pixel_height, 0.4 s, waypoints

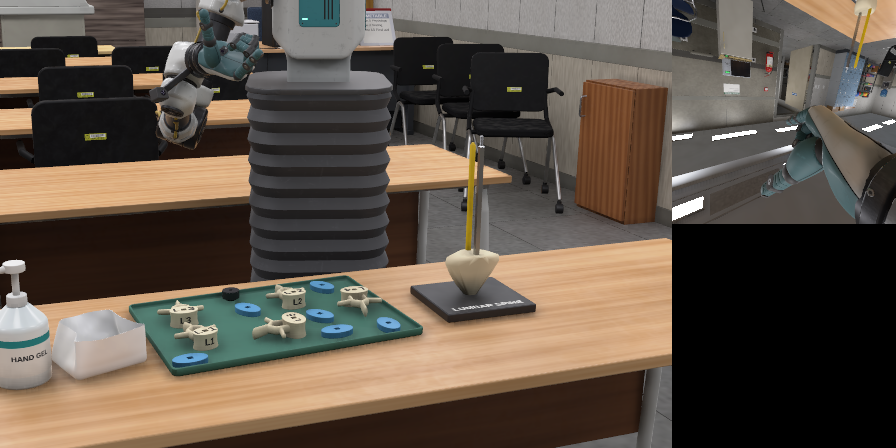R -173 105 1588, 15 -66 -74, 80 52 -31, 72, tips 15 -12 123, 15 106 124, 6 43 74, -10 40 66, -21 39 60. Base. Camera 575, 0 26 97, 100 -1 0

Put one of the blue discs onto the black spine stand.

R168095374545523382499t500500500i500500500m500500500r500500500l500500500
